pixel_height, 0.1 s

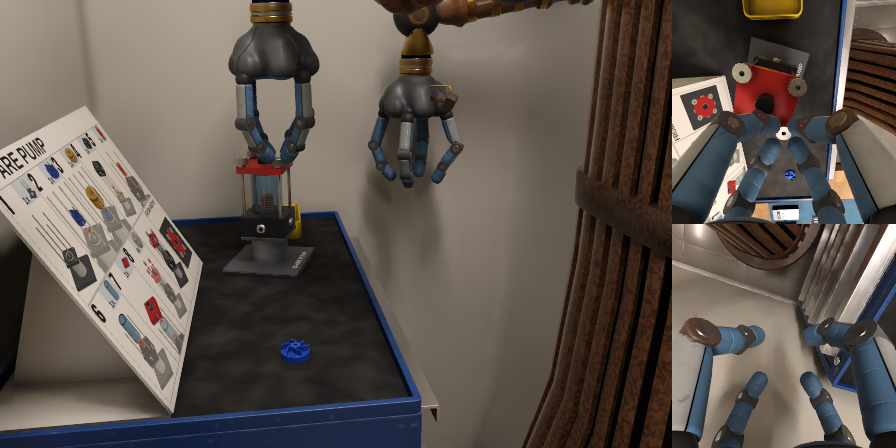R 141 279 1163, 0 100 0, -94 0 33, 66, tips 0 -43 179, 42 0 179, 0 42 179, -42 0 179. L -91 188 944, 0 100 0, 66 0 75, 19, tips 0 19 178, 19 0 178, -1 -19 178, -19 1 179. Base. Camera 382, -1 31 95, 100 2 0

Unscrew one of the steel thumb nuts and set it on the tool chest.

R413172104500500500501i501500501m500501501r499500501 L276148196500552500506t500503501i504500500m500496500r496500500 B500500500
